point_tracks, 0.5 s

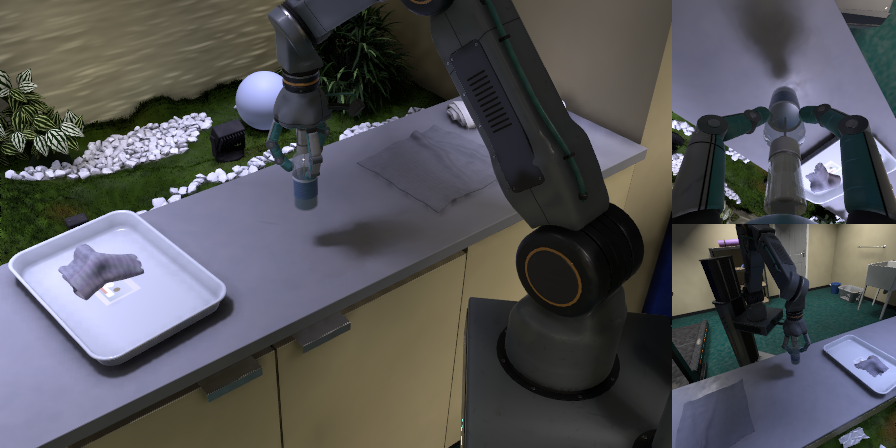R -55 -102 1344, 1 81 58, -59 47 -65, 37, tips 0 -26 146, 24 14 146, -22 12 145. Camera 865, -1 -81 -58
0: (300.8, 100.9, 1.274)
1: (313.1, 157.0, 1.362)
2: (292.8, 171.0, 1.325)
3: (0.000, -0.026, 0.146)
4: (0.024, 0.014, 0.146)
5: (-0.022, 0.012, 0.145)

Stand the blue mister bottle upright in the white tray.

0: (229.7, 130.2, 1.207)
1: (244.3, 189.1, 1.291)
2: (227.0, 200.7, 1.263)
3: (0.000, -0.013, 0.140)
4: (0.006, 0.002, 0.137)
5: (-0.005, 0.003, 0.137)
